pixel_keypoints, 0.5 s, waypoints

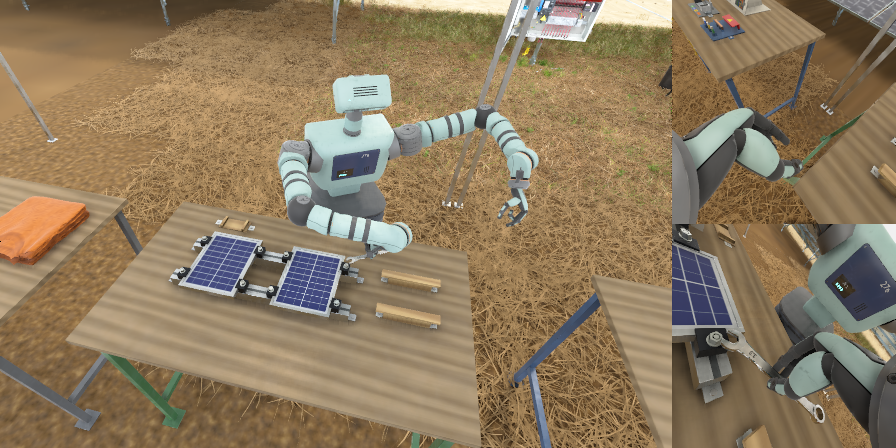R 118 102 1153, -7 72 69, -32 -67 67, 9, tips 14 27 104, 18 49 106, 3 49 106. L 577 -13 1149, -66 72 21, -74 -67 -1, 15, tips 13 -20 104, 13 -59 105, 5 -37 62. Base. Camera 966, 3 -72 -70

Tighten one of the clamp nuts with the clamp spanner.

R530510485527549489523544481t499510497i500494498m500496498 L694454500t500500500i500500500m500500500 B500500500
